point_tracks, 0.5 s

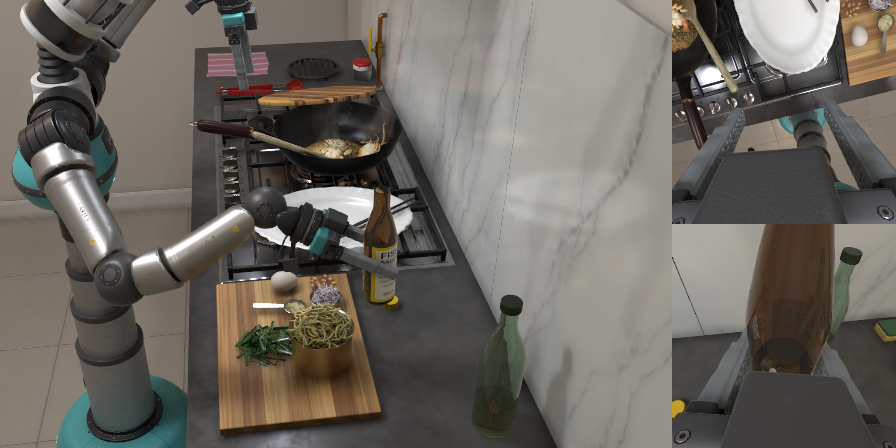R 93 62 1303, 91 39 12, -12 54 -83, 54. L -184 -305 1593, 11 83 55, -3 55 -83, 80. Camera 1022, 0 -83 -55
0: (324.9, 232.3, 1.288)
1: (391.5, 247.8, 1.334)
2: (388.9, 273.3, 1.272)
10: (234.8, 17.3, 1.528)
11: (242.2, 84.1, 1.552)
12: (248.2, 65.1, 1.635)

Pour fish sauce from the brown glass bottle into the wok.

0: (334.0, 183.7, 1.365)
1: (395.1, 196.9, 1.415)
2: (397.8, 214.2, 1.360)
10: (234.7, 17.2, 1.528)
11: (242.1, 84.1, 1.552)
12: (248.0, 65.0, 1.635)
